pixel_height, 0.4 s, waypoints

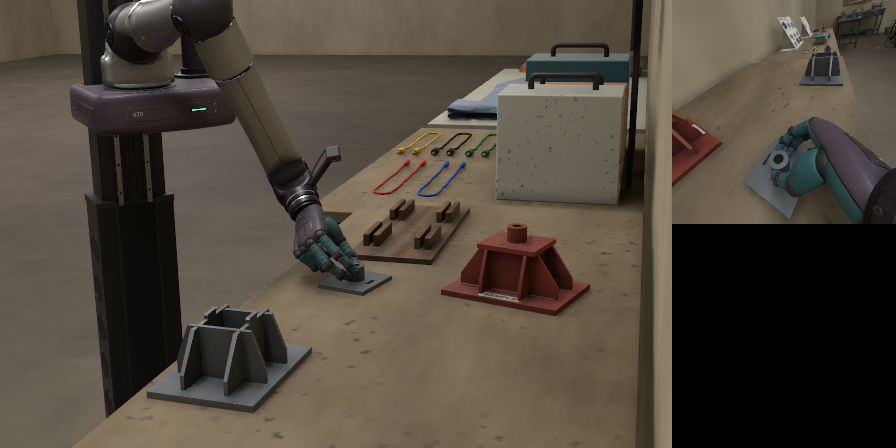R 16 492 1568, 67 71 -22, -31 0 -95, 25, tips 15 26 124, 25 66 126, 6 65 125, -9 41 58, -21 40 53. Base. Camera 521, -1 26 97, 100 2 0

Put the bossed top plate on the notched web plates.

R351250059500500500485t503520494i498488496m500490496r499501499l500501498 B500500500
